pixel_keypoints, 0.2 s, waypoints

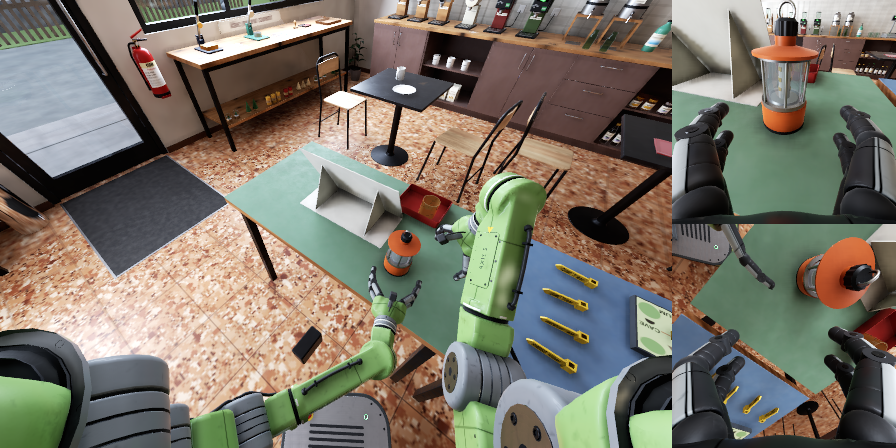R 316 82 638, 3 51 86, -20 -84 50, 100, tips 18 -58 147, 18 58 147, -18 58 147, -18 -58 147. L 184 178 753, 34 -57 75, 94 26 -22, 125, tips 19 71 147, 18 -70 147, -18 -71 147, -18 71 147. Base. Camera 771, 0 -65 -76

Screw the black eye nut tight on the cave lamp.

done
